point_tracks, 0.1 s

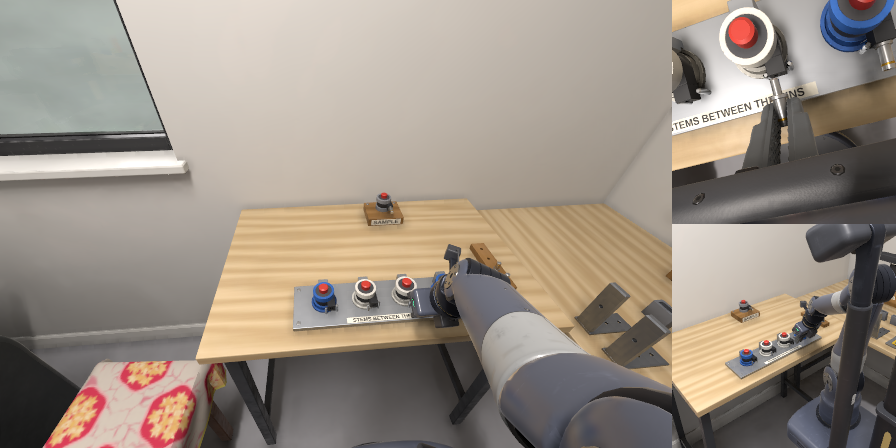R 192 183 598, -4 41 91, 100 -6 7, 10. Base. Camera 584, 0 -79 -62
0: (445.9, 298.5, 0.489)
1: (416.8, 307.7, 0.597)
2: (430.0, 306.7, 0.599)
base: (0.000, 0.000, 0.000)

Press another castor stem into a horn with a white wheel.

0: (442.7, 305.2, 0.503)
1: (416.9, 312.9, 0.612)
2: (425.7, 312.2, 0.613)
